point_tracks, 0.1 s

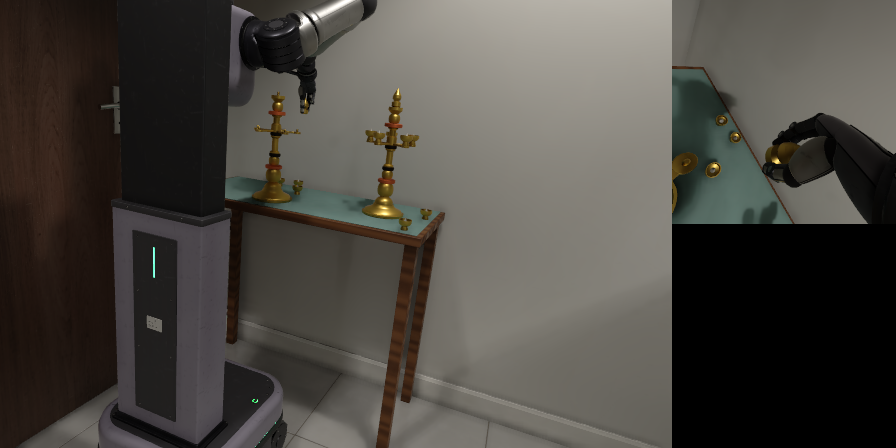R -111 -395 1559, -10 96 26, 14 -24 96, 21, tips 13 19 104, 20 52 105, 5 53 105, -8 37 47. Base. Camera 1089, 10 -96 -25
0: (305.7, 73.0, 1.528)
1: (301.6, 109.2, 1.539)
2: (304.1, 109.2, 1.579)
3: (0.013, 0.019, 0.104)
4: (0.020, 0.052, 0.105)
5: (0.005, 0.053, 0.105)
6: (-0.008, 0.037, 0.047)
base: (0.000, 0.000, 0.000)

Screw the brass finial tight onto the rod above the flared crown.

0: (298.9, 53.0, 1.482)
1: (295.2, 90.6, 1.499)
2: (297.0, 90.9, 1.525)
3: (0.015, 0.033, 0.101)
4: (0.019, 0.045, 0.103)
5: (0.005, 0.047, 0.102)
